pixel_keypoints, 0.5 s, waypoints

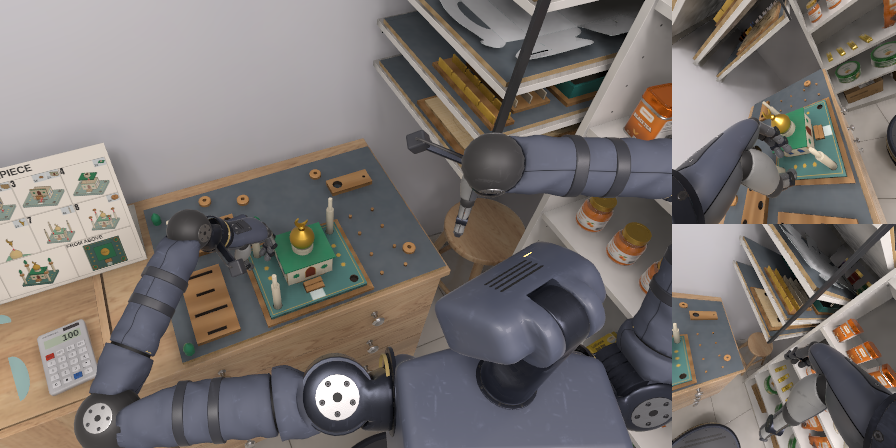R 220 -32 832, -2 61 79, 47 -69 55, 96, tips 15 -12 123, 21 106 124, 4 106 125, -13 107 122, -28 104 102. L -163 74 1062, 0 58 81, -71 57 -41, 24, tips 15 -28 124, 23 -66 125, 6 -67 125, -10 -40 65, -21 -40 59. Base. Camera 1077, 2 -61 -79

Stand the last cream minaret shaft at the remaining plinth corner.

R652390501620506501644435501 L330438556337503549354481553t500502501i500498500m500499500r500500501l500501500 B500500500
